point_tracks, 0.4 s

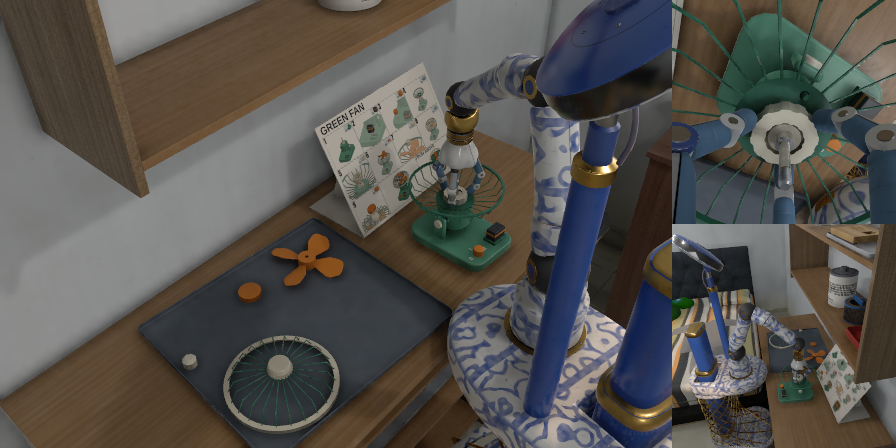R 284 -77 1686, 5 76 64, 67 46 -59, 51, tips 0 -33 146, 29 18 147, -30 17 147. Base. Camera 1190, -4 -76 -65
0: (457.9, 148.4, 1.609)
1: (443.2, 184.1, 1.707)
2: (466.3, 197.0, 1.665)
3: (0.000, -0.033, 0.146)
4: (0.029, 0.018, 0.147)
5: (-0.030, 0.017, 0.147)
base: (0.000, 0.000, 0.000)

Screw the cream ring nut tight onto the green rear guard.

0: (457.9, 148.1, 1.608)
1: (439.5, 185.1, 1.703)
2: (469.8, 195.2, 1.669)
3: (0.000, -0.039, 0.146)
4: (0.033, 0.020, 0.147)
5: (-0.034, 0.020, 0.147)
